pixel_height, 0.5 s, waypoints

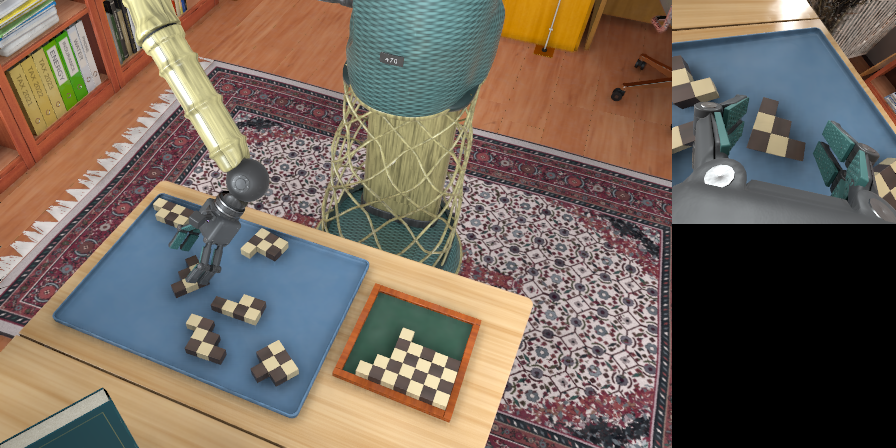R -296 1001 798, -58 75 -33, -50 -1 87, 93. Camera 1057, 1 74 67, 100 -2 0

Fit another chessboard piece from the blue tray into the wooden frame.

R189264044500500500500
